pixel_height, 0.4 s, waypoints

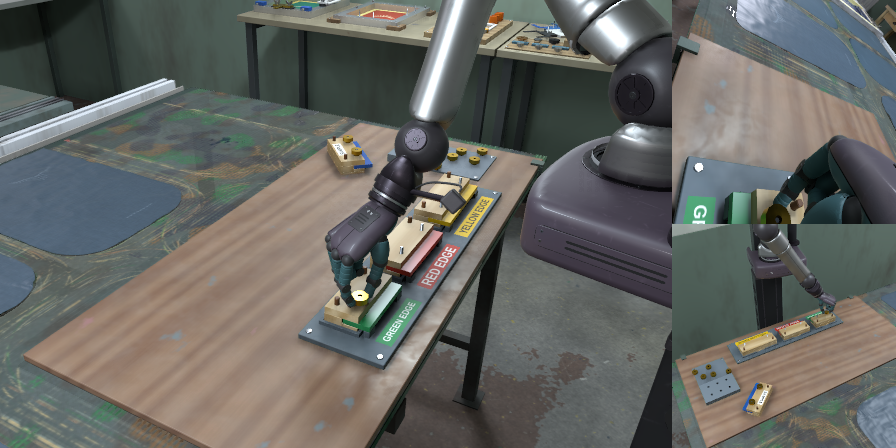R 40 542 734, 0 100 -1, -83 -1 -56, 10, tips 13 28 124, 17 61 125, 7 44 63, -10 41 57, -21 41 52. Base. Camera 602, 1 50 87, 100 -1 0

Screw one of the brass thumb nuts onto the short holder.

R358294060500614500490t506519494i502483494m500501499r500503498l500500500 B500500500
